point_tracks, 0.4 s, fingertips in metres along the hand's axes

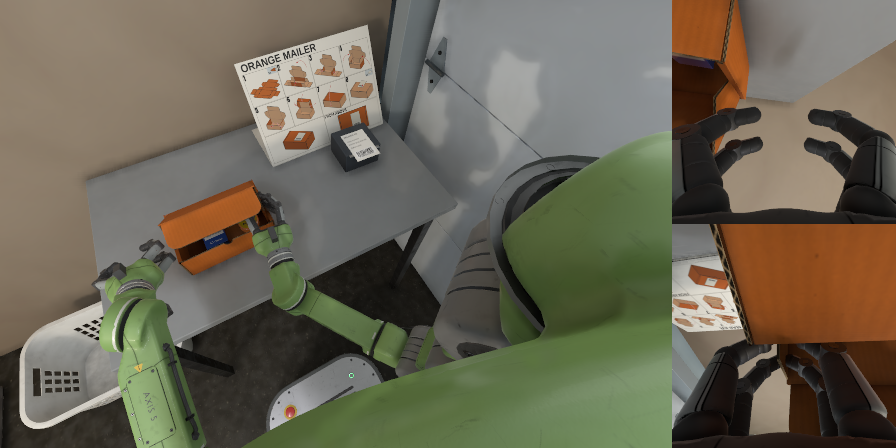R -194 -57 766, -40 -84 36, -91 31 -27, 0, tips 19 -8 146, 18 4 146, -18 6 146, -18 -6 146. L -438 81 669, -52 -29 80, -76 59 -28, 46, tips 18 31 131, 18 -31 131, -18 -31 131, -18 31 131. Base. Camera 1553, 0 -51 -86
0: (273.3, 241.4, 0.722)
1: (261.7, 199.0, 0.768)
2: (253.9, 201.3, 0.763)
3 thumb: (0.019, -0.008, 0.146)
4 index: (0.018, 0.004, 0.146)
5 middle: (-0.018, 0.006, 0.146)
6 ring: (-0.018, -0.006, 0.146)
10: (135.2, 285.0, 0.573)
11: (120.7, 269.5, 0.659)
12: (149.1, 250.7, 0.678)
13 thumb: (0.018, 0.031, 0.131)
14 index: (0.018, -0.031, 0.131)
15 middle: (-0.018, -0.031, 0.131)
16 ring: (-0.018, 0.031, 0.131)
base: (0.000, 0.000, 0.000)

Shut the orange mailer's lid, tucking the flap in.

0: (273.3, 241.3, 0.723)
1: (261.7, 198.9, 0.769)
2: (253.9, 201.2, 0.764)
3 thumb: (0.019, 0.018, 0.129)
4 index: (0.018, -0.029, 0.123)
5 middle: (-0.018, -0.032, 0.119)
6 ring: (-0.018, 0.026, 0.124)
10: (92.6, 235.5, 0.534)
11: (108.9, 251.2, 0.641)
12: (128.9, 224.6, 0.655)
15 middle: (-0.018, -0.032, 0.131)
